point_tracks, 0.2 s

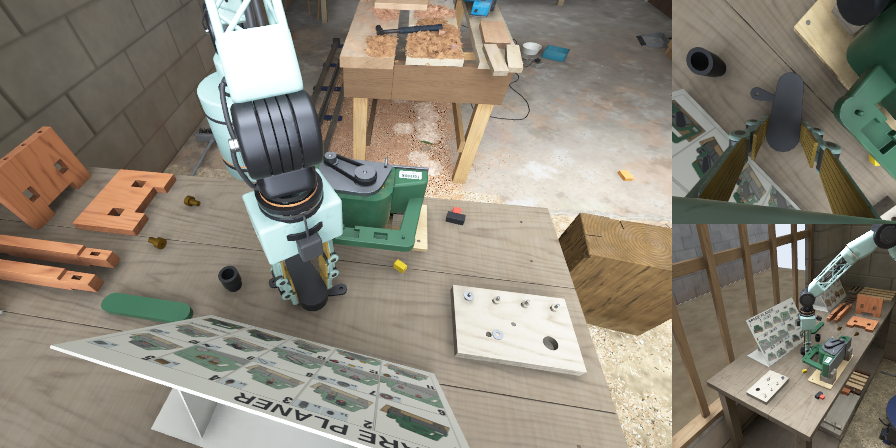R -52 116 618, 4 64 77, 89 -37 26, 58. Camera 582, -4 -64 -77
0: (300.5, 247.1, 0.525)
1: (289.3, 291.6, 0.607)
2: (326.1, 274.6, 0.628)

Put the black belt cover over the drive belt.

0: (300.6, 247.0, 0.526)
1: (291.6, 290.6, 0.609)
2: (324.0, 275.6, 0.627)
